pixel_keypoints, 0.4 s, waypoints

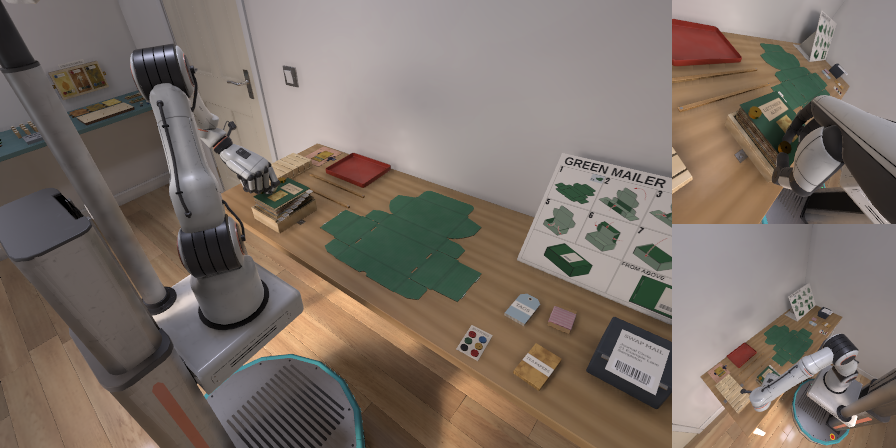R -252 -101 1266, 11 78 61, 92 15 -35, 7, tips 23 46 155, 26 85 155, 9 63 90, -14 60 80, -31 59 72. Base. Camera 749, -10 -79 -60

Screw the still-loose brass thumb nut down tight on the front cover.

R418408502425453503425456500t503508497i501496498m500501500r499501500l501500500 B500500500
